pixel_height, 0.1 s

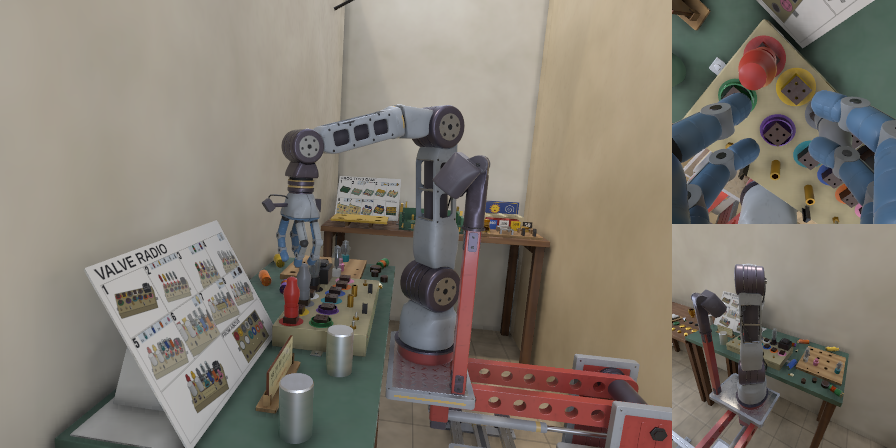R -77 254 963, -1 100 -2, -58 1 82, 39, tips 18 -29 146, 18 27 146, -18 26 146, -18 -27 146. Base. Camera 426, 1 18 98, 100 -4 0

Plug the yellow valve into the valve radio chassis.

R295251171500500500499t500501500i500500500m500501500r500499500 B500500500
